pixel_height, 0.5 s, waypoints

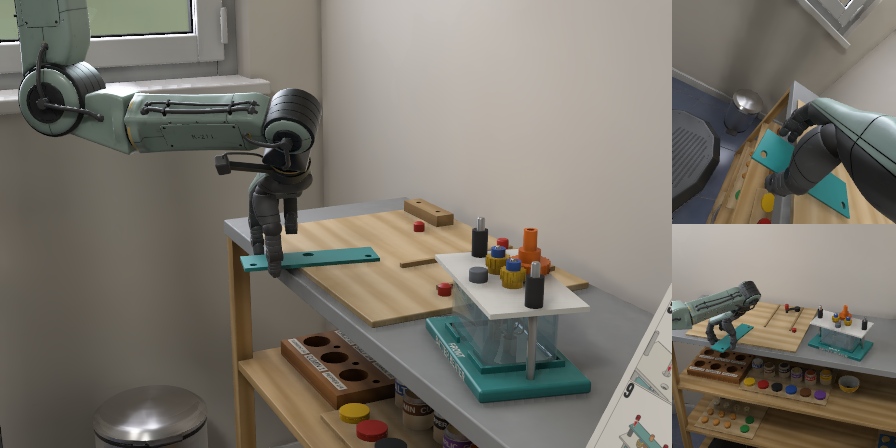R -106 454 1393, 0 100 0, -21 0 98, 70, tips 20 11 149, 31 101 150, 8 101 150, -14 49 80. Camera 477, 0 28 96, 100 1 0

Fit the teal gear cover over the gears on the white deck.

R269256021500500500490t500505500i500495500m500495500r500500499
